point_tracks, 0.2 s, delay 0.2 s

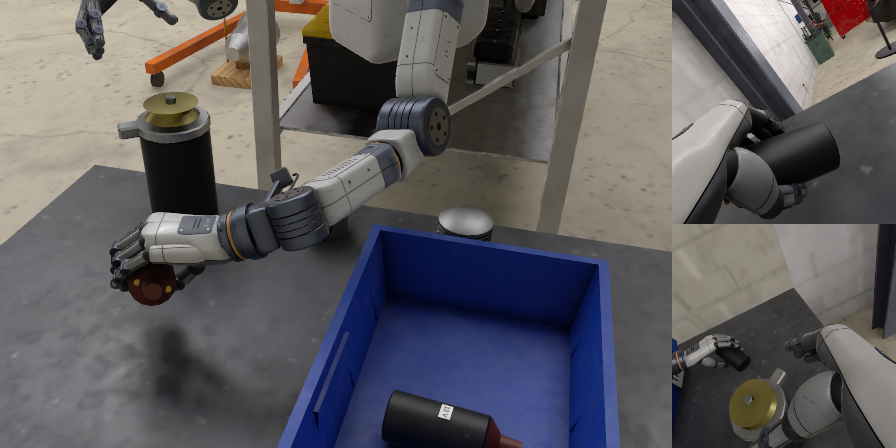R -295 -285 1050, 56 82 -16, -77 43 -47, 96, tips 15 -12 123, 21 106 124, 4 106 125, -13 107 122, -28 104 102. L -233 67 893, -53 66 53, 85 45 28, 42, tips 16 -19 124, 21 -78 125, 4 -74 126, -13 -69 122, -28 -81 110. Camera 627, 0 -83 -55
0: (92.7, -33.3, 1.069)
1: (168.5, 17.0, 1.077)
2: (97.2, 40.9, 1.022)
3: (0.015, -0.012, 0.123)
4: (0.021, 0.106, 0.124)
5: (0.004, 0.106, 0.125)
6: (-0.013, 0.107, 0.122)
7: (-0.028, 0.104, 0.102)
10: (188.1, 211.9, 0.829)
11: (170.7, 287.0, 0.902)
12: (125.1, 265.7, 0.885)
13: (0.016, -0.019, 0.124)
14: (0.021, -0.078, 0.125)
15: (0.004, -0.074, 0.126)
16: (-0.013, -0.069, 0.122)
17: (-0.028, -0.081, 0.110)

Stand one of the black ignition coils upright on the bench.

0: (93.0, -33.5, 1.070)
1: (168.7, 16.8, 1.078)
2: (97.5, 40.7, 1.023)
10: (170.0, 225.6, 0.829)
11: (132.8, 306.8, 0.874)
12: (99.5, 286.0, 0.862)
13: (0.020, -0.062, 0.108)
14: (0.020, -0.051, 0.118)
15: (0.005, -0.058, 0.120)
16: (-0.012, -0.064, 0.121)
17: (-0.028, -0.080, 0.110)
